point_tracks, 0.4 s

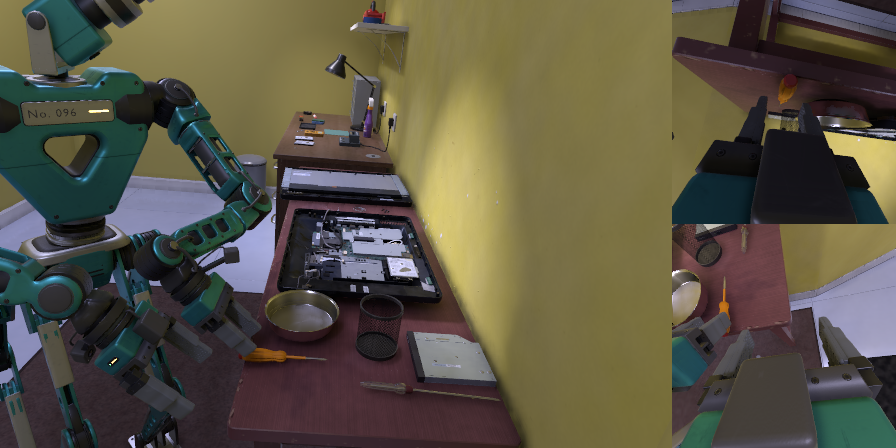R -207 221 637, 68 65 34, 2 44 -90, 94. L -154 201 790, 65 70 30, -1 -39 92, 46. Camera 549, 8 -92 -38
0: (119.8, 329.6, 0.597)
1: (200.5, 349.7, 0.689)
2: (179.0, 410.0, 0.586)
10: (197.9, 292.0, 0.754)
11: (251.1, 325.2, 0.820)
12: (244.6, 348.5, 0.759)

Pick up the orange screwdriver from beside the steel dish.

10: (198.4, 293.7, 0.755)
11: (251.3, 326.8, 0.821)
12: (244.8, 350.2, 0.760)
